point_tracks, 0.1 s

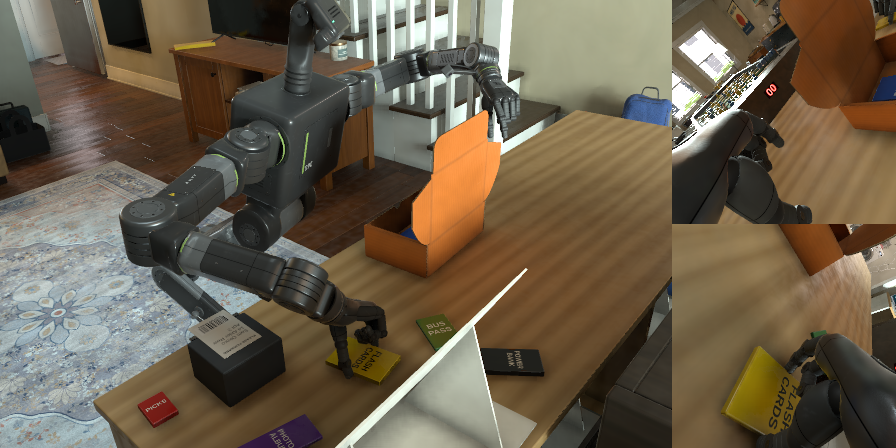R 47 228 1071, 27 91 32, 58 -42 70, 50, tips 13 -1 124, 15 85 121, 6 43 71, -10 40 63, -21 39 57. L 403 -228 1527, 12 98 16, -14 -14 98, 49, tips 15 -3 125, 15 -90 125, 6 -44 74, -10 -40 66, -22 -39 59. Base. Camera 728, -6 -88 -48
0: (343.9, 293.6, 1.033)
1: (350.6, 365.0, 1.046)
2: (372.5, 342.4, 1.096)
3: (0.013, -0.001, 0.124)
4: (0.015, 0.085, 0.121)
5: (0.006, 0.043, 0.071)
6: (-0.010, 0.040, 0.063)
7: (-0.021, 0.039, 0.057)
10: (492.7, 82.9, 1.508)
11: (491.0, 131.9, 1.560)
12: (502.0, 131.7, 1.493)
13: (0.015, -0.003, 0.125)
14: (0.015, -0.090, 0.125)
15: (0.006, -0.044, 0.074)
16: (-0.010, -0.040, 0.066)
17: (-0.022, -0.039, 0.059)
base: (0.000, 0.000, 0.000)

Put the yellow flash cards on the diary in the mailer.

0: (343.1, 286.4, 1.026)
1: (352.9, 355.4, 1.046)
2: (369.9, 337.7, 1.084)
3: (0.016, 0.018, 0.124)
4: (0.016, 0.073, 0.118)
5: (0.006, 0.043, 0.069)
6: (-0.010, 0.041, 0.061)
7: (-0.020, 0.040, 0.055)
10: (493.0, 83.0, 1.507)
11: (491.2, 132.0, 1.559)
12: (502.3, 131.9, 1.492)
16: (-0.010, -0.040, 0.067)
17: (-0.021, -0.039, 0.060)
